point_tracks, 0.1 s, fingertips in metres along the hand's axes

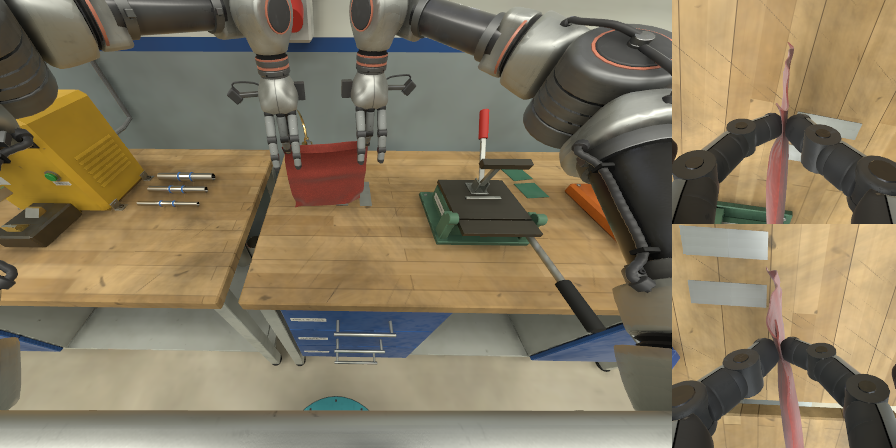R 69 -206 553, 0 67 74, 13 74 -66, 0, tips 0 -12 145, 23 78 145, 0 5 147, -23 78 145. L -116 -188 537, 1 66 75, -12 -74 66, 0, tips 0 10 145, 23 -78 145, 0 -7 147, -23 -77 145. Base. Head 0 48. Camera 521, 0 -67 -74
0: (368.3, 84.5, 0.463)
1: (362.0, 137.4, 0.559)
2: (363.7, 141.4, 0.546)
3 thumb: (0.000, -0.012, 0.145)
4 index: (0.023, 0.078, 0.145)
5 middle: (0.000, 0.005, 0.147)
6 ring: (-0.023, 0.078, 0.145)
10: (276.7, 88.7, 0.447)
11: (286.9, 142.3, 0.544)
12: (286.7, 146.6, 0.531)
13 thumb: (0.000, 0.010, 0.145)
14 index: (0.023, -0.078, 0.145)
15 middle: (0.000, -0.007, 0.147)
16 ring: (-0.023, -0.077, 0.145)
base: (0.000, 0.000, 0.000)
head: (0.001, 0.839)

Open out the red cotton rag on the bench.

3 thumb: (0.000, 0.002, 0.139)
4 index: (0.023, 0.079, 0.145)
5 middle: (0.000, -0.017, 0.135)
6 ring: (-0.023, 0.079, 0.145)
10: (276.7, 88.8, 0.447)
11: (286.9, 142.3, 0.544)
12: (286.7, 146.6, 0.530)
13 thumb: (0.000, -0.003, 0.139)
15 middle: (0.000, 0.013, 0.136)
head: (-0.001, 0.839)
